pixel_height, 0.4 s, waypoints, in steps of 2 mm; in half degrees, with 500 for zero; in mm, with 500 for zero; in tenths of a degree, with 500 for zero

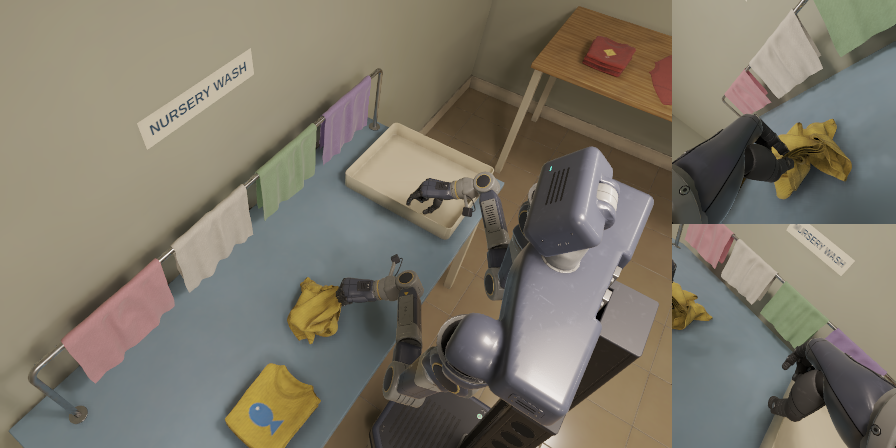R 299 1215 1020, -37 93 10, -89 -38 25, 30, tips 15 16 124, 15 78 126, 6 43 74, -10 40 66, -21 39 60. L 51 1324 741, -43 90 5, 90 43 -11, 0, tips 15 -38 125, 17 -52 126, 6 -45 63, -10 -43 56, -22 -42 51. Base. Camera 2218, 2 79 61, 100 -3 0

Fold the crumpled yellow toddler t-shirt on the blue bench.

R417206501500500500501t500500500i500500500m500500499r500500499l500500500 L340295452500501499500t507455472i510544469m500501500r500501500l501501500 B500500500
